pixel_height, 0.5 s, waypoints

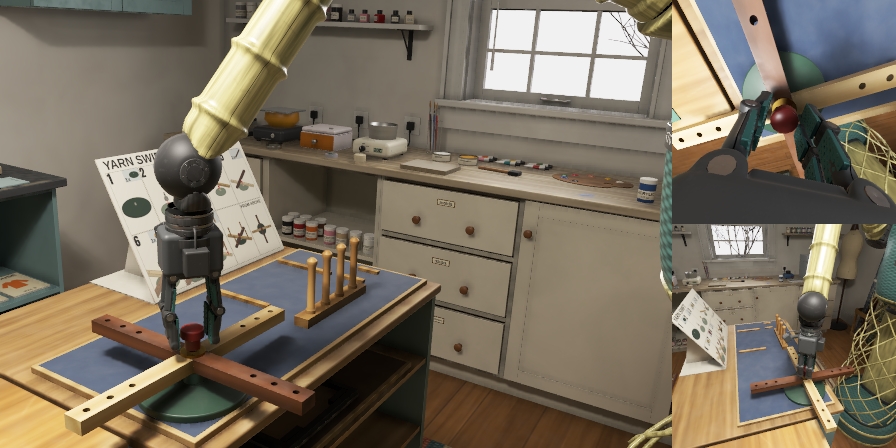R -186 410 845, 0 100 0, 92 0 40, 41. Base. Camera 525, 1 28 96, 100 -4 0

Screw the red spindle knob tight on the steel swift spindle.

R191327115500443500502 B500500500
